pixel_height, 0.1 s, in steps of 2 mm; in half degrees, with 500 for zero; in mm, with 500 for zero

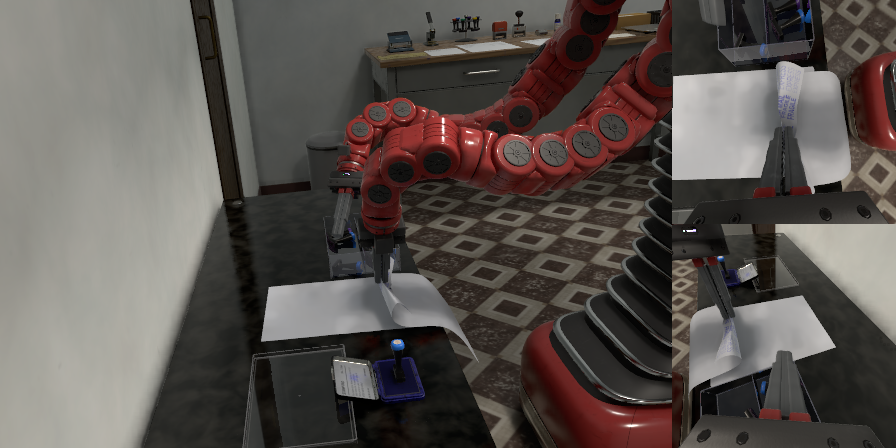R -39 491 1178, -26 67 -69, -93 0 36, 0. L 40 529 1029, -3 94 34, 100 1 7, 2. Camera 1075, -3 37 93, 100 9 0

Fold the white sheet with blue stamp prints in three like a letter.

R337230292500500500500 L358279271499500503498
